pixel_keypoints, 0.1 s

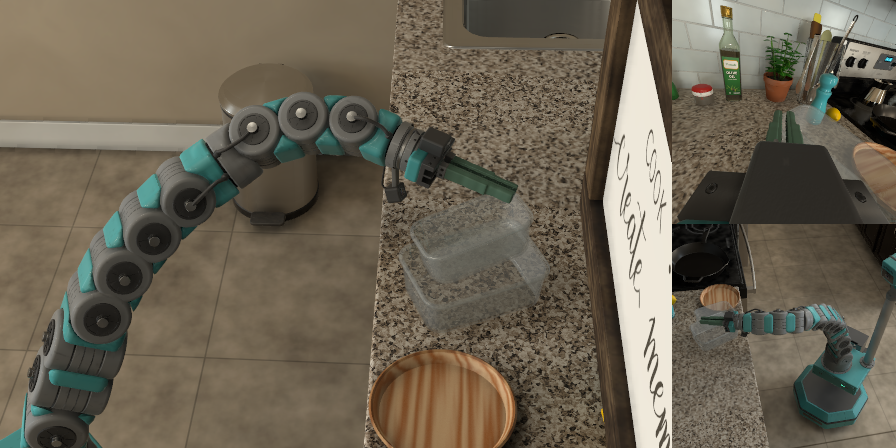R 237 -45 1555, 89 40 -22, -44 57 -70, 5. Camera 2108, -4 -73 -68

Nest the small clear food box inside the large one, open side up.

R591402501671447501667459503
